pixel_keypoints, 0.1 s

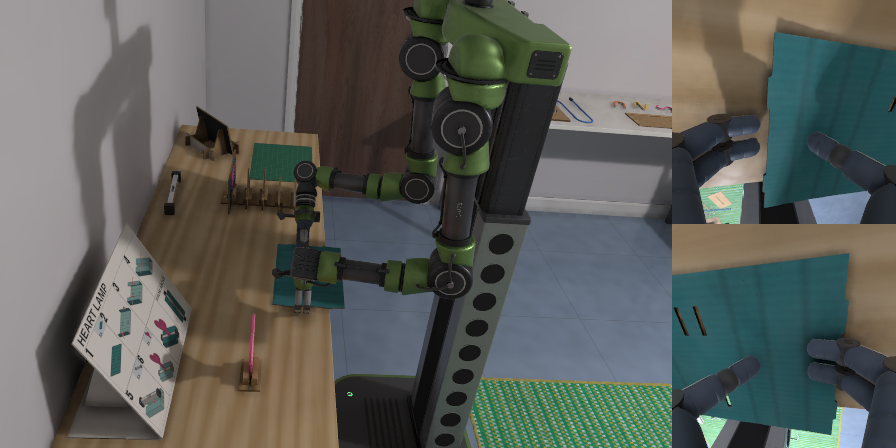R -104 85 1907, -9 93 35, -6 -36 93, 40, tips 0 -29 130, 12 28 131, -12 28 131. L -94 211 1705, -10 73 68, -2 -69 73, 40, tips 0 29 130, 12 -28 131, -12 -28 131. Base. Camera 1098, 10 -85 -53

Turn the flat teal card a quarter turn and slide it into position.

R468485510466544509466536505t500500500i500500500m500500500 L468579495465608495465631500t500500500i500500500m500501499 B500500500
